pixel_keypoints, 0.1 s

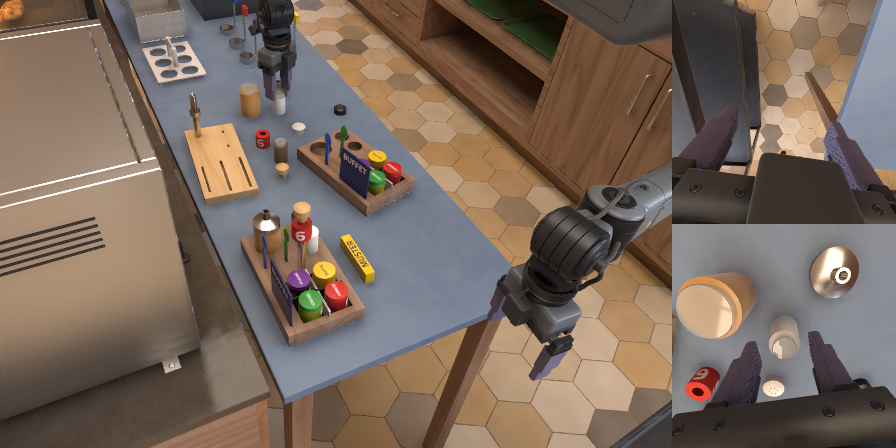R -150 -349 1433, -5 70 71, 58 -56 60, 51. L 264 168 798, -5 70 71, -38 -67 64, 94. Base. Camera 851, 5 -70 -71

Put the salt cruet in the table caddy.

R441246510433316510450299509 L707596500 B500500500
